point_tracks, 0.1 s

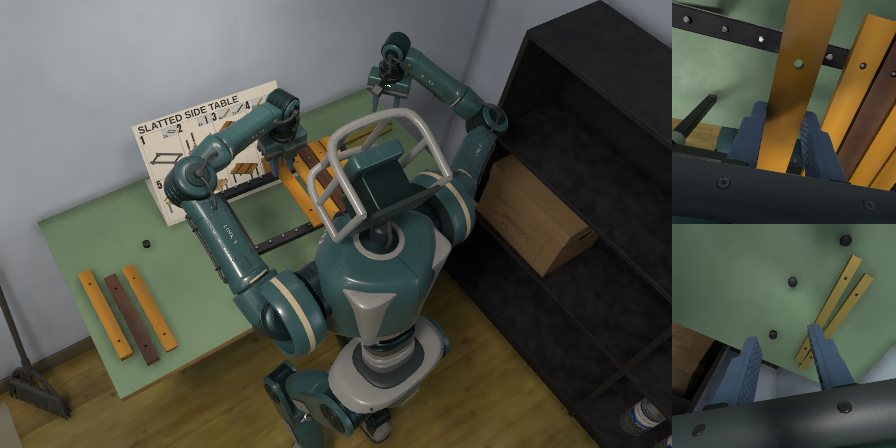R 134 -317 1653, -7 58 81, -96 -25 10, 42. L -134 -139 1492, -7 60 80, 85 -38 36, 31. Base. Camera 1416, 7 -58 -81
0: (389.9, 74.6, 1.556)
1: (394.5, 111.1, 1.650)
2: (372.6, 105.7, 1.656)
10: (281.5, 133.0, 1.396)
11: (290.3, 163.9, 1.502)
12: (272.4, 171.0, 1.483)
base: (0.000, 0.000, 0.000)

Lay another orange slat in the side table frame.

0: (389.8, 74.6, 1.556)
1: (394.4, 111.1, 1.650)
2: (372.6, 105.7, 1.656)
10: (292.6, 135.1, 1.427)
11: (295.4, 167.1, 1.527)
12: (288.4, 169.9, 1.519)
